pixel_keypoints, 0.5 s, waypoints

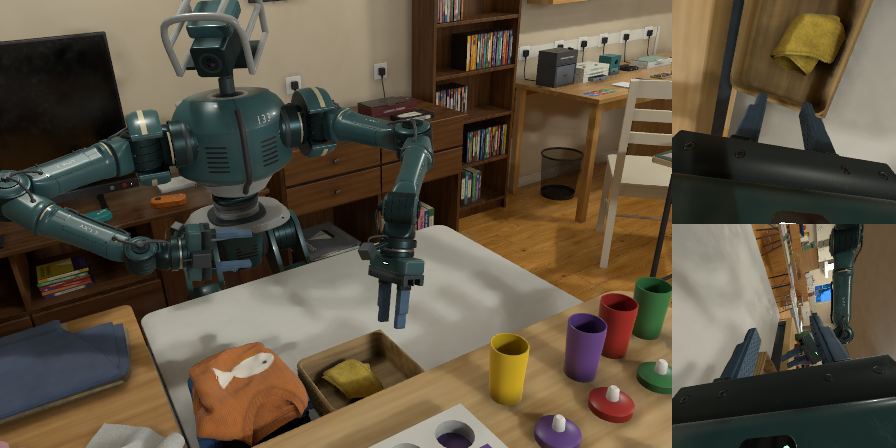R -191 52 1183, 94 -6 32, 7 -92 -38, 60. L 105 178 1057, -7 99 9, -52 -11 85, 40. Base. Camera 1496, -6 -90 -42

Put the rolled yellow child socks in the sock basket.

R351541500 L581534540551615525577629525 B500500500
